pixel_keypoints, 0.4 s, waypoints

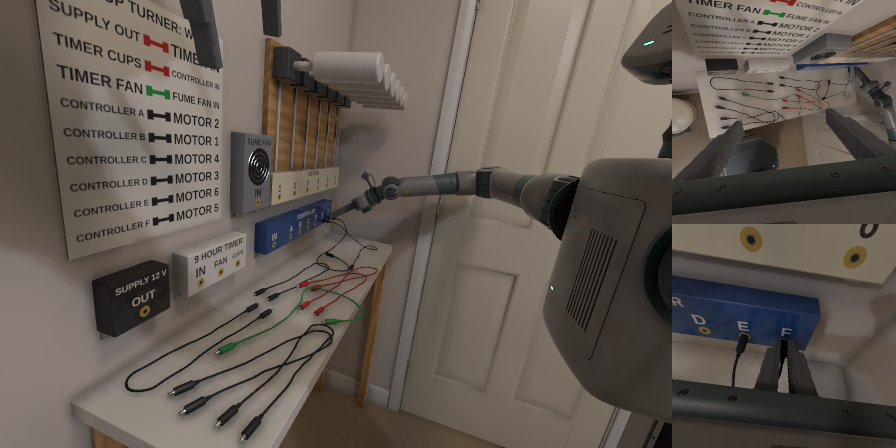R -13 -36 1238, -84 38 39, 33 -21 92, 12. L -111 -225 370, -9 69 72, 34 -66 67, 128. Base. Camera 403, 10 -96 -25

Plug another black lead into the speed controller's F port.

R521468500495486495498483504 L392085499 B500500500
